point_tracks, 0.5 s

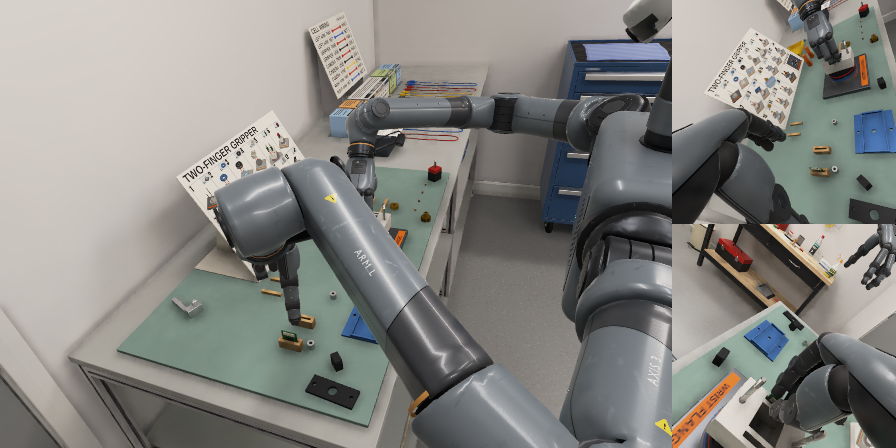R 73 -17 990, 9 88 47, -23 48 -85, 1, tips 17 38 124, 24 57 125, 6 55 125, -14 43 56. L -72 90 612, 9 82 56, 27 52 -81, 96, tips 17 13 122, 29 -106 123, 6 -107 124, -13 -40 66. Base. Camera 660, -9 -83 -55
0: (363.2, 167.6, 0.934)
1: (366.8, 213.6, 0.999)
2: (365.3, 217.7, 0.982)
3: (0.017, 0.038, 0.124)
4: (0.024, 0.057, 0.125)
5: (0.006, 0.055, 0.125)
6: (-0.014, 0.043, 0.056)
10: (270.5, 216.4, 0.545)
11: (292.7, 313.1, 0.565)
12: (279.1, 261.6, 0.659)
13: (0.017, 0.013, 0.122)
14: (0.029, -0.106, 0.123)
15: (0.006, -0.107, 0.124)
16: (-0.013, -0.040, 0.066)
base: (0.000, 0.000, 0.000)

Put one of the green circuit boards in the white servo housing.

0: (363.0, 167.8, 0.934)
1: (367.2, 212.5, 1.005)
2: (364.7, 219.2, 0.976)
3: (0.017, 0.031, 0.124)
4: (0.024, 0.061, 0.125)
5: (0.006, 0.062, 0.125)
6: (-0.014, 0.041, 0.061)
10: (270.4, 216.5, 0.545)
11: (292.6, 313.1, 0.565)
12: (279.0, 261.6, 0.659)
13: (0.017, 0.012, 0.122)
14: (0.029, -0.106, 0.124)
